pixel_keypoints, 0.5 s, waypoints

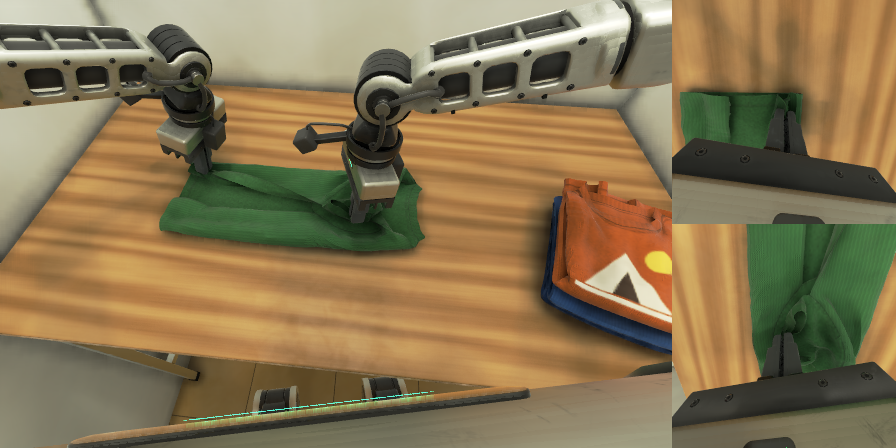R 34 -18 492, -9 61 79, -19 -79 59, 2. L -245 -110 569, -22 48 85, 33 -79 53, 3. Base. Head -6 57. Camera 1246, 0 -54 -84

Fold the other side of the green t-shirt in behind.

R532399488523507471515468508 L353344484373403502356435472 B500500500 E500500
